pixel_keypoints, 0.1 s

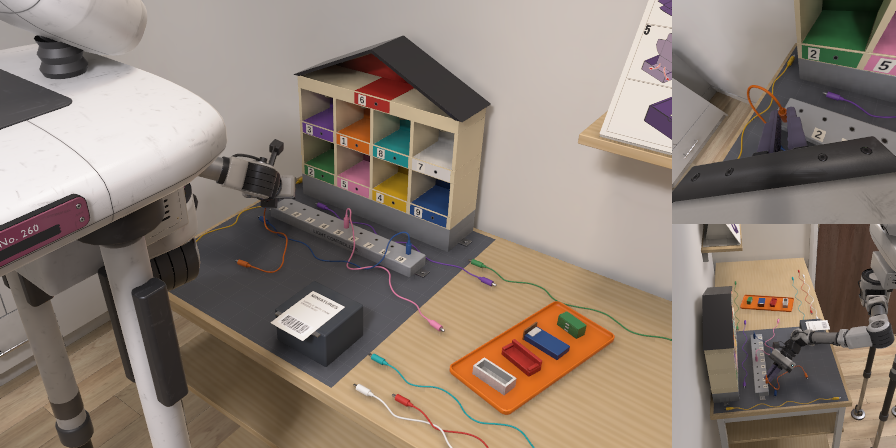R -136 -75 1594, 8 5 100, 100 2 -8, 10. Base. Camera 865, -2 -85 -53

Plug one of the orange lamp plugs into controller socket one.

R441438510445446509454446510 B500500500
